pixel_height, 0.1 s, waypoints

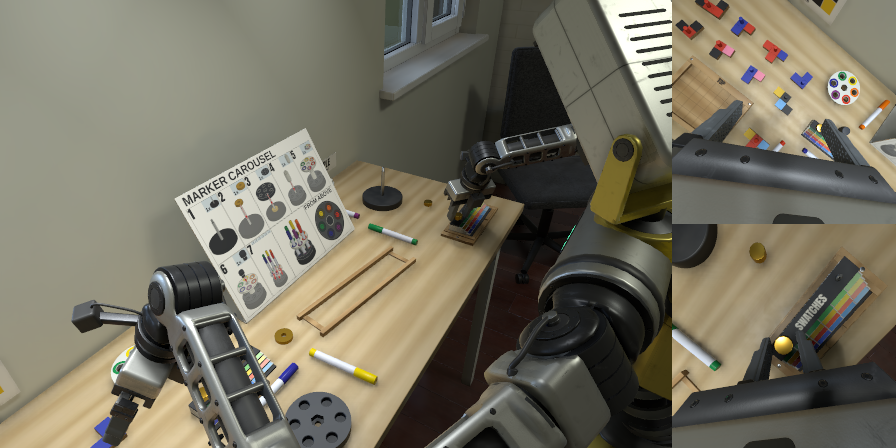R 305 680 1046, -11 94 33, 95 0 31, 34. L -271 510 380, -50 87 6, 12 0 99, 110. Base. Camera 732, -2 56 83, 100 3 0

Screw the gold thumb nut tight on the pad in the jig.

R457213052484500495500 L137392222500500500500 B501500500
